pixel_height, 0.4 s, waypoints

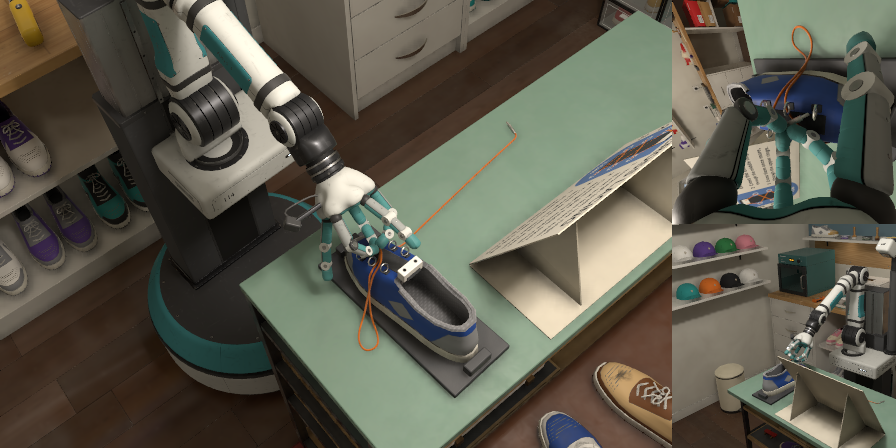R -14 1004 657, 48 66 -58, 45 38 81, 2, tips 0 -8 133, 97 -32 141, 6 9 134, -6 5 133, -93 -31 143. Base. Camera 1114, -7 81 58, 100 8 0

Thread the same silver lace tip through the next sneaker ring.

R376250107500499502498t500504498i500500500m497496496r503498497l500500500 B500500500
